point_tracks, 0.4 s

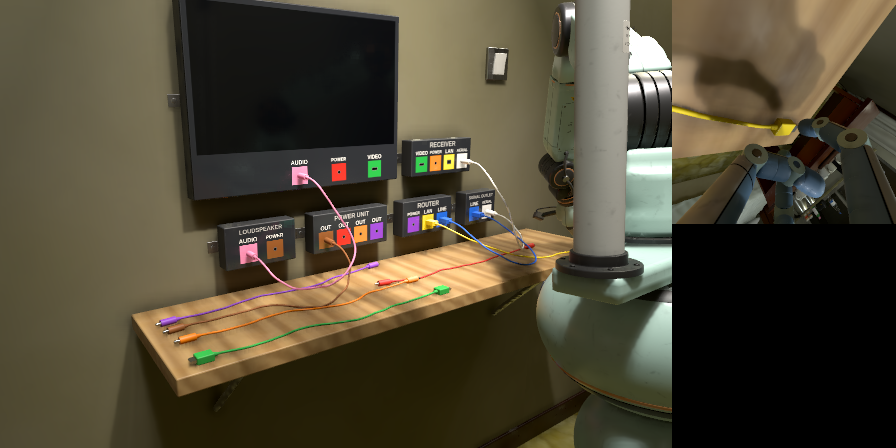R 674 37 1352, 53 68 51, 64 -72 29, 38, tips 0 28 102, 23 13 147, -23 13 147. Base. Camera 1171, -1 -98 -22
0: (572.5, 206.0, 1.291)
1: (580.0, 244.7, 1.344)
2: (590.6, 229.1, 1.361)
3: (0.000, 0.028, 0.102)
4: (0.023, 0.013, 0.147)
5: (-0.023, 0.013, 0.147)
base: (0.000, 0.000, 0.000)

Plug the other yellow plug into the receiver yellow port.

0: (572.2, 207.9, 1.292)
1: (579.8, 246.5, 1.345)
2: (590.5, 231.0, 1.362)
3: (0.000, 0.029, 0.102)
4: (0.022, 0.013, 0.147)
